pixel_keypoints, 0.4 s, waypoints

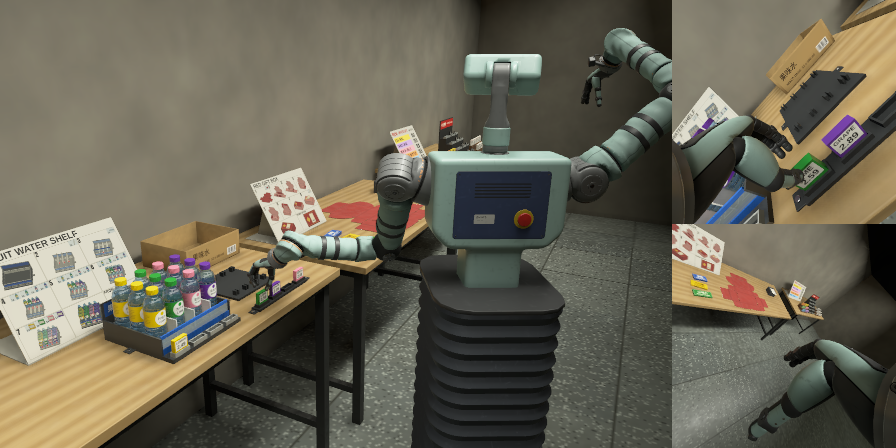R 801 -381 1714, 0 95 30, -2 -30 95, 81, tips 13 -10 103, 18 89 104, 3 90 105. L -232 190 1705, -15 91 37, 86 31 -40, 26, tips 12 -20 105, 18 -58 105, 3 -58 106. Base. Camera 759, 0 -95 -30

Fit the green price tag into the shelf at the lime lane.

R758258500760320500745315500t500500500 L429538499432594498418586500t500500500i500499500m500500500 B500500500
